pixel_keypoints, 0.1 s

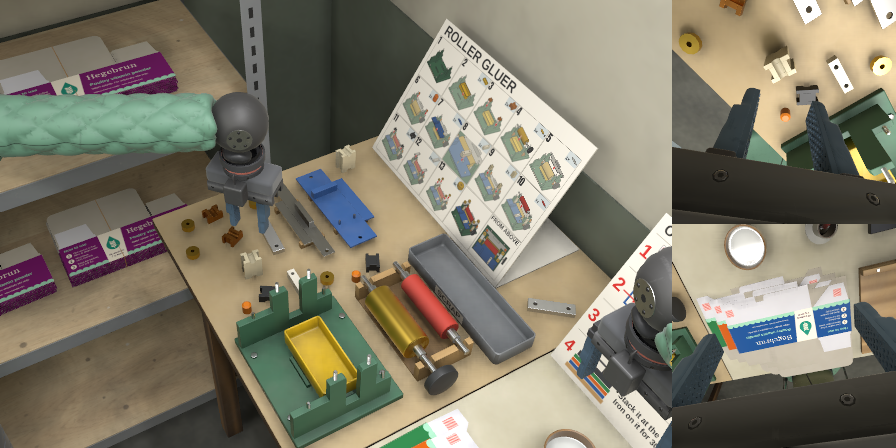R 325 207 911, -1 69 72, 49 64 -60, 110. L -143 -5 1333, -1 69 72, 94 25 -23, 40. Base. Camera 1103, 1 -69 -73

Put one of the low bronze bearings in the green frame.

R816680500 L393396533415484529385466533
